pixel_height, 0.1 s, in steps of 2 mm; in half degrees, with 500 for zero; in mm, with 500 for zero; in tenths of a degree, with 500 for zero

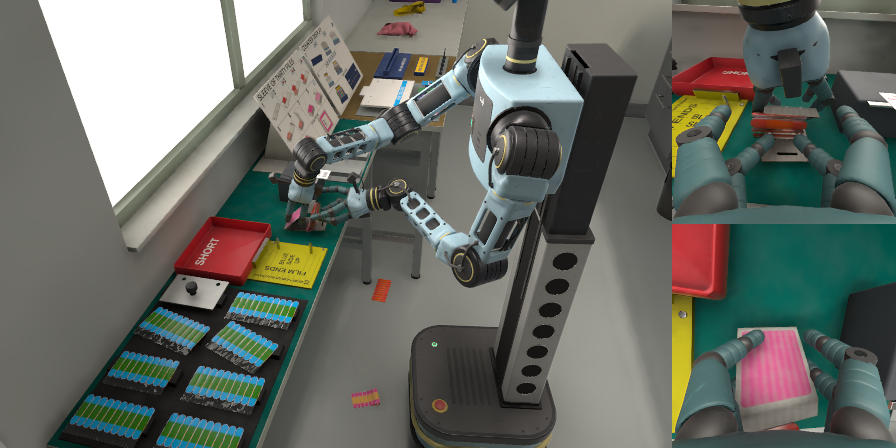R -140 842 1175, -25 95 21, 11 -19 98, 40, tips 19 -28 131, 19 28 131, -19 25 131, -19 -28 131. L -64 809 1146, -94 29 17, 17 -3 98, 110, tips 19 63 131, 19 -63 131, -19 -18 132, -19 18 131. Base. Camera 1675, -2 60 80, 100 3 0

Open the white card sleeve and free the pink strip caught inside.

R295212417500500500503t499498501i500500500m500479492r500511499 L321208433500500500499t500500500i500500500m500499500r500500500 B500500500
